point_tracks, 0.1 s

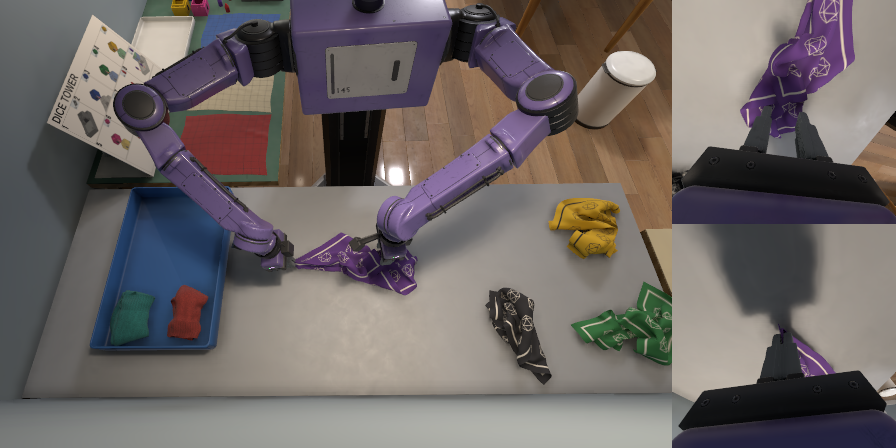R -129 105 981, 27 40 88, -4 -91 42, 2. L 124 74 910, -3 41 91, -14 -90 41, 35. Base. Camera 1757, -1 -42 -91
0: (269.4, 246.5, 0.876)
1: (288.1, 265.1, 0.977)
2: (288.3, 257.3, 0.986)
10: (391.5, 234.0, 0.801)
11: (381.4, 242.1, 0.921)
12: (385.6, 262.3, 0.899)
base: (0.000, 0.000, 0.000)

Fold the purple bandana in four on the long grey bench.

0: (269.4, 246.6, 0.876)
1: (288.1, 264.7, 0.977)
2: (288.2, 257.8, 0.986)
10: (386.6, 237.0, 0.820)
11: (376.6, 245.2, 0.940)
12: (384.3, 263.8, 0.919)
